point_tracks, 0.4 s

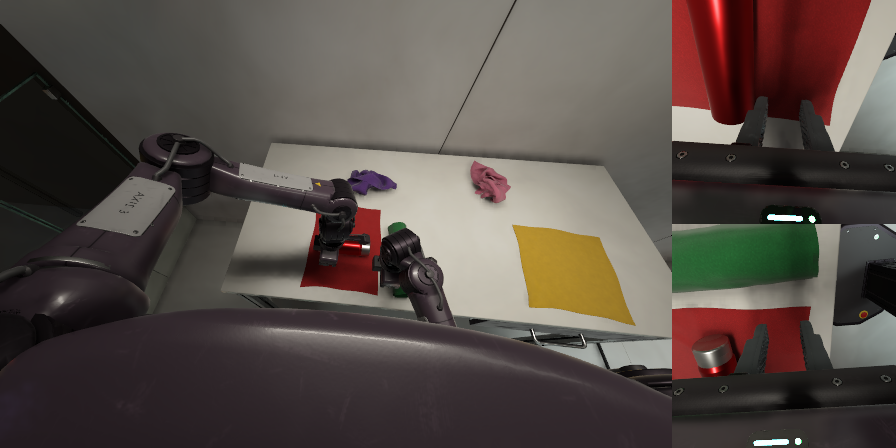R 141 152 682, 1 49 87, -9 87 -49, 32. L -29 102 726, -13 48 87, -10 87 -49, 32. Base. Head 5 60. Camera 1639, 0 -50 -87
0: (391.2, 260.2, 0.578)
1: (382.8, 266.2, 0.695)
2: (382.9, 283.3, 0.670)
10: (330.1, 239.9, 0.621)
11: (324.7, 263.6, 0.713)
12: (326.7, 248.0, 0.738)
base: (0.000, 0.000, 0.000)
head: (0.088, 1.046)

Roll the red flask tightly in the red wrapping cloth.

0: (371.5, 267.0, 0.610)
1: (366.3, 271.6, 0.727)
2: (365.9, 288.1, 0.702)
10: (312.6, 257.4, 0.627)
11: (313.9, 279.4, 0.719)
12: (316.1, 263.5, 0.744)
head: (0.090, 1.045)
